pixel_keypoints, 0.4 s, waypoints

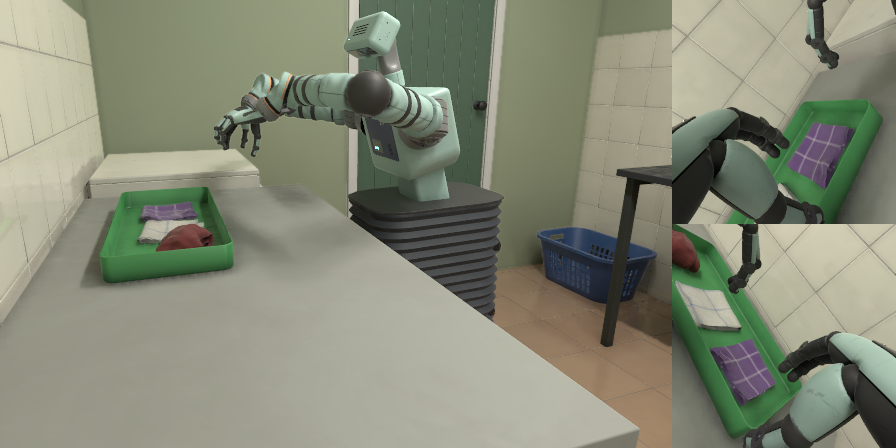R -298 -234 1414, -17 98 11, -70 -5 -71, 60, tips 13 3 104, 18 75 105, 3 76 106. L -249 -194 1278, -24 93 29, 96 26 -3, 60, tips 13 -3 104, 18 -75 105, 3 -76 105. Base. Camera 346, 0 -96 -28

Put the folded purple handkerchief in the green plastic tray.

done
